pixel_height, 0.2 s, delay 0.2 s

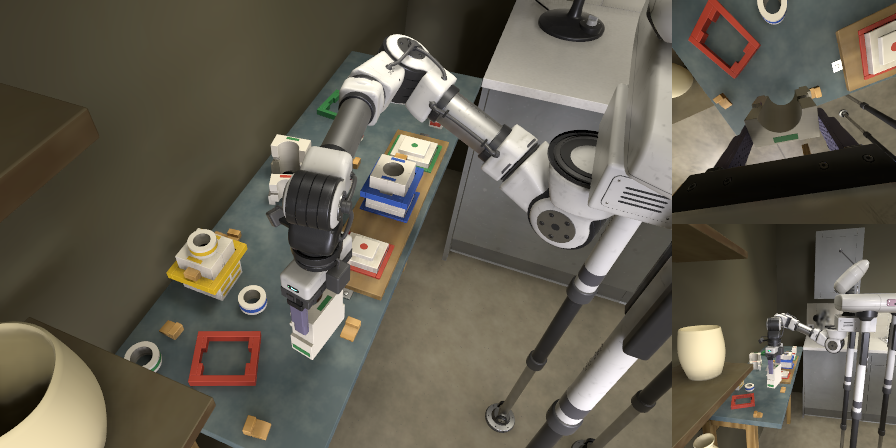R -29 666 437, 0 100 -1, 55 1 84, 82. Base. Camera 830, 0 74 67, 100 0 0

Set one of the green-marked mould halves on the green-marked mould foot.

R345238188500537498490 B500500500
